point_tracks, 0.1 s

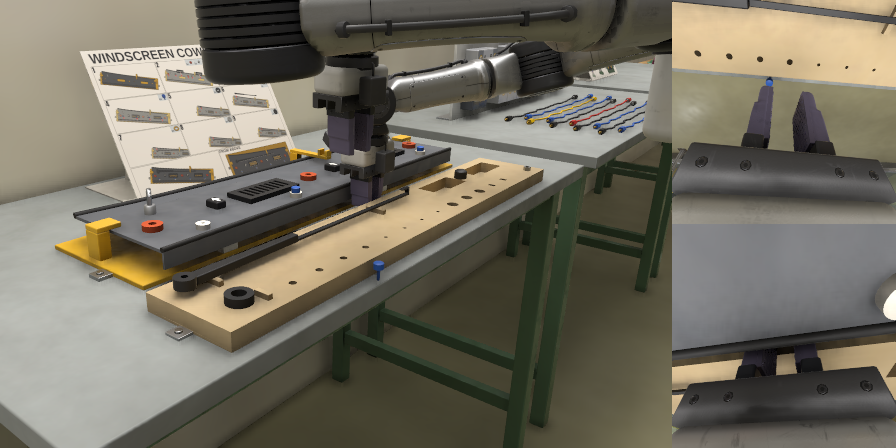R 55 -46 1138, -1 94 34, 62 -26 74, 19. L 19 -111 864, -2 94 34, 69 -24 69, 23. Base. Camera 344, 2 -94 -34
0: (367.6, 132.0, 1.097)
1: (359.0, 200.2, 1.123)
2: (371.7, 195.3, 1.152)
10: (351.4, 51.6, 0.823)
11: (359.5, 139.5, 0.879)
12: (338.4, 144.3, 0.849)
base: (0.000, 0.000, 0.000)

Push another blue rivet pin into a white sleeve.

0: (367.6, 131.6, 1.096)
1: (362.2, 198.5, 1.130)
2: (368.7, 195.9, 1.145)
10: (351.3, 51.5, 0.823)
11: (359.5, 139.5, 0.879)
12: (338.3, 144.2, 0.849)
